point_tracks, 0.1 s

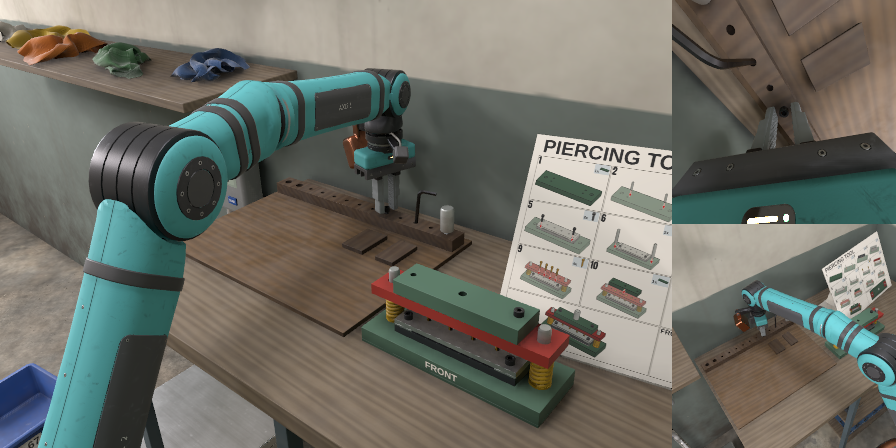R 100 -38 1219, 7 89 45, -87 27 -41, 21. Base. Camera 572, -6 -89 -45
0: (383.6, 145.9, 1.165)
1: (394.1, 200.9, 1.227)
2: (376.9, 206.2, 1.210)
base: (0.000, 0.000, 0.000)

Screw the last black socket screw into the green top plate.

0: (383.7, 146.2, 1.165)
1: (394.2, 201.1, 1.227)
2: (377.0, 206.5, 1.210)
